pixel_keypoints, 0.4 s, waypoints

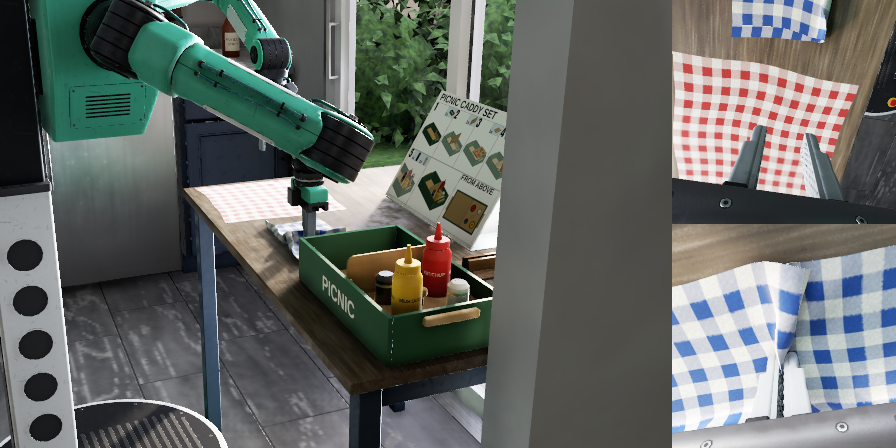R -59 27 1783, -1 94 33, 38 31 -87, 2. L -151 -186 1912, -2 94 34, -93 11 -36, 32. Base. Camera 630, 1 -94 -33

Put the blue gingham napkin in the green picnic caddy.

R472418494469494496474500493 L434304500 B500500500
